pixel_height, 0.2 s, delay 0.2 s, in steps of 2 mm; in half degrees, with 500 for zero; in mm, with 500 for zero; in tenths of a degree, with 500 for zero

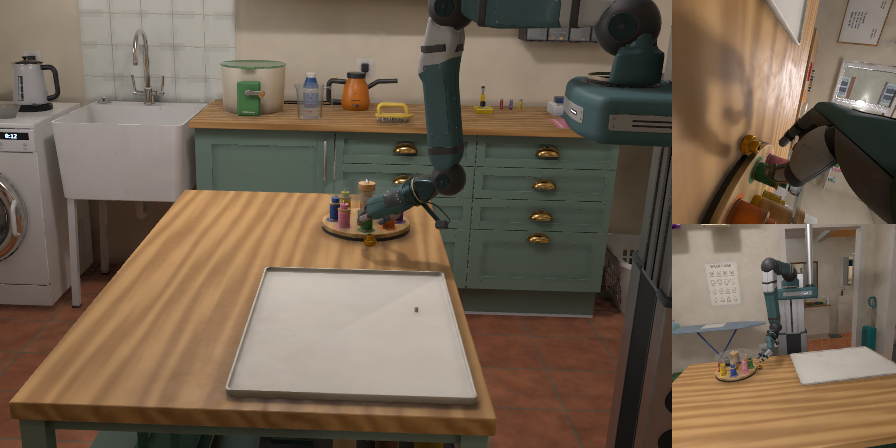R 95 547 1731, -24 61 76, -95 0 -30, 19, tips 15 23 124, 15 71 126, 6 44 75. Base. Camera 1469, 1 31 95, 100 -2 0

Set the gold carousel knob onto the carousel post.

R371233446500500500499t500500500i500500500m500499500 B500500500
